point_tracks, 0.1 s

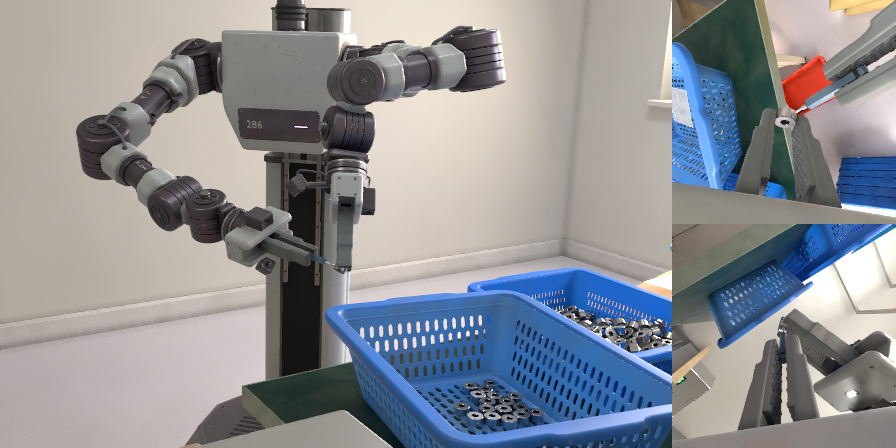R -32 52 1215, 81 29 -52, 59 -46 66, 8. L 12 71 1188, -3 97 -26, -2 26 97, 19. Camera 459, 2 -97 -23
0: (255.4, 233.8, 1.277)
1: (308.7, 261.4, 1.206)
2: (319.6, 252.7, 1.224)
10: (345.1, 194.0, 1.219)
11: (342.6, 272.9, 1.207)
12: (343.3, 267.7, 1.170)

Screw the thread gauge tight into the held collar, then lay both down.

0: (255.6, 234.0, 1.277)
1: (310.0, 264.2, 1.211)
2: (318.7, 249.0, 1.218)
10: (345.0, 194.0, 1.219)
11: (342.7, 271.7, 1.198)
12: (343.1, 269.0, 1.179)
